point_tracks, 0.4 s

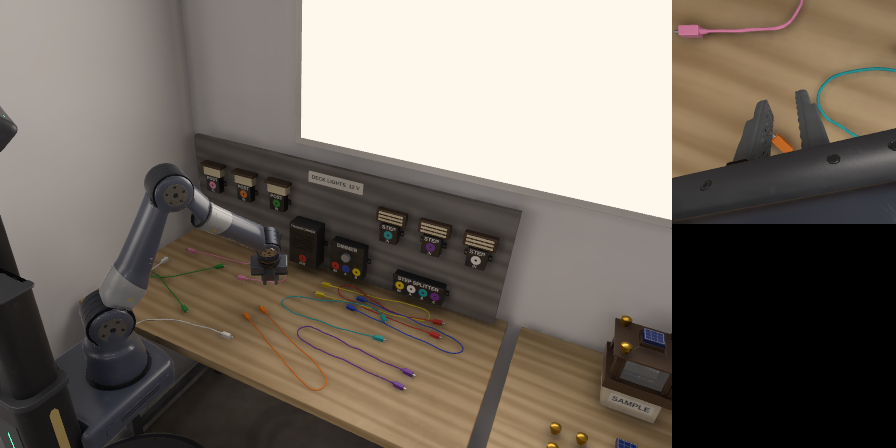R -209 181 1608, -7 58 81, 99 -2 10, 24. Base. Camera 1037, 4 -87 -49
0: (268.1, 260.0, 1.511)
1: (262.5, 279.9, 1.606)
2: (276.6, 279.4, 1.610)
base: (0.000, 0.000, 0.000)

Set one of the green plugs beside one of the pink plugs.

0: (250.9, 240.2, 1.573)
1: (236.4, 264.0, 1.644)
2: (248.3, 258.6, 1.674)
